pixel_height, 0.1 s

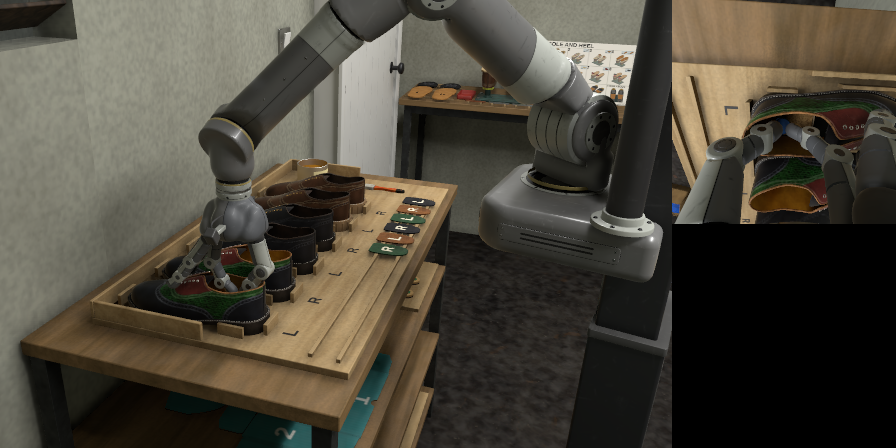R -165 551 1019, 0 100 0, -95 0 32, 3, tips 0 -14 176, 30 114 166, 0 12 178, -30 115 165. Base. Camera 641, 1 39 92, 100 -2 0

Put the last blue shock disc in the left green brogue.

R237283095500500500501t500499500i500509492m500501500r500510492 B500500500
